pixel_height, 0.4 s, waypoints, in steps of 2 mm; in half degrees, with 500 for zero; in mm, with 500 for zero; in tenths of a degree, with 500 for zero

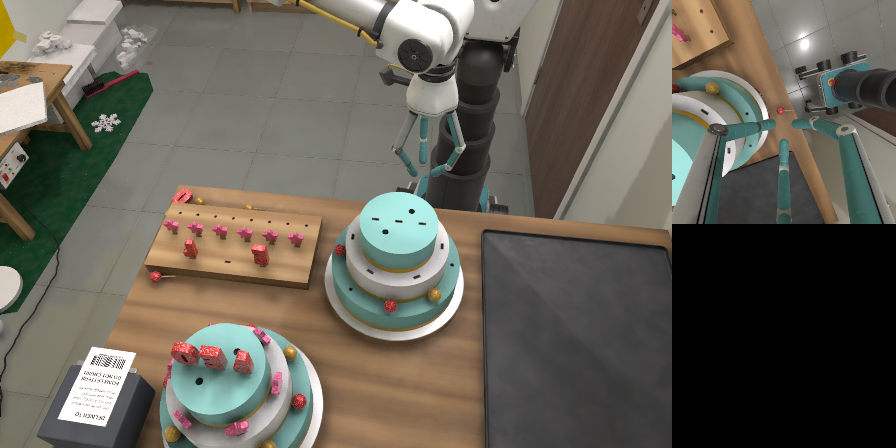R 134 676 645, 1 100 -2, 88 0 48, 28, tips 0 -21 200, 18 10 200, -18 10 199. Base. Camera 1638, -3 79 61, 100 4 0

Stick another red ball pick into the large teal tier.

R418195441477427511499t500501500i500500500m499500500 B500500500
